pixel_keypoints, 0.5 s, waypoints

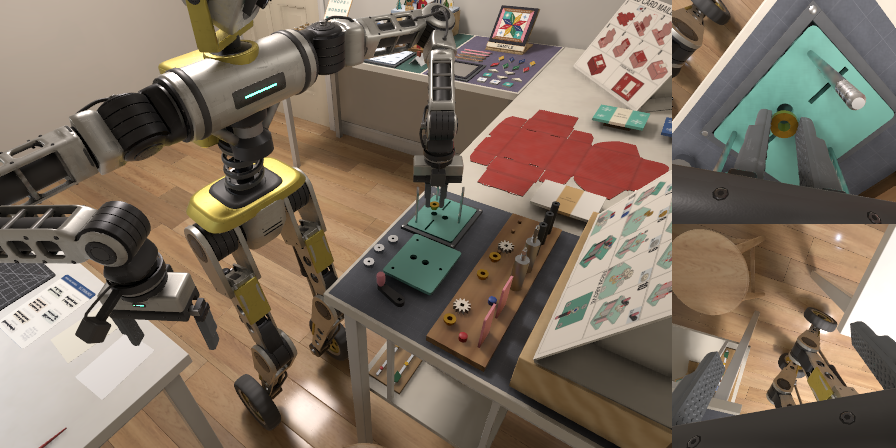R -241 169 633, 8 76 65, -99 -1 14, 110. L 246 -56 1060, 8 76 65, 99 3 -16, 23. Base. Camera 715, -8 -76 -65

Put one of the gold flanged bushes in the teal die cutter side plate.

R308588500 L600411508601472509592471505 B500500500
